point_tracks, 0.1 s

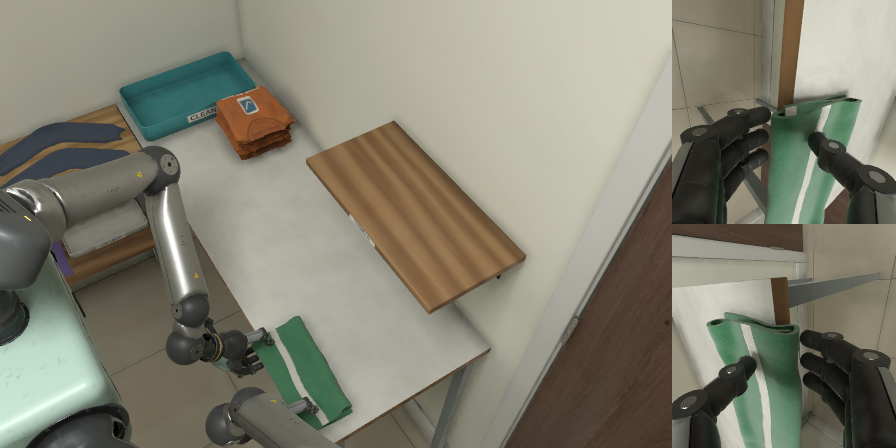R -75 418 1402, 54 21 81, -65 71 25, 41, tips 0 -36 146, 23 24 147, 0 23 147, -23 25 147. L -175 291 1505, 54 21 82, 65 -72 -25, 36, tips 0 32 145, 23 -21 147, 0 -22 147, -23 -22 147. Base. Camera 2130, 1 -62 -78
0: (264.3, 421.5, 1.305)
1: (309.1, 410.2, 1.394)
2: (290.8, 428.4, 1.410)
3: (0.000, -0.036, 0.146)
4: (0.023, 0.024, 0.147)
5: (0.000, 0.023, 0.147)
6: (-0.023, 0.025, 0.147)
10: (222.8, 347.7, 1.407)
11: (266.2, 342.0, 1.498)
12: (250.9, 358.6, 1.512)
13: (0.000, 0.032, 0.145)
14: (0.023, -0.021, 0.147)
15: (0.000, -0.022, 0.147)
16: (-0.023, -0.022, 0.147)
base: (0.000, 0.000, 0.000)

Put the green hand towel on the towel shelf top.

0: (265.1, 420.3, 1.304)
1: (308.2, 410.8, 1.395)
2: (293.2, 425.7, 1.408)
3: (0.000, -0.030, 0.146)
4: (0.023, 0.018, 0.147)
5: (0.000, 0.017, 0.147)
6: (-0.023, 0.019, 0.147)
10: (223.6, 346.8, 1.407)
11: (265.7, 342.5, 1.499)
12: (252.8, 356.4, 1.511)
13: (0.000, 0.027, 0.145)
14: (0.023, -0.016, 0.147)
15: (0.000, -0.017, 0.147)
16: (-0.023, -0.017, 0.147)
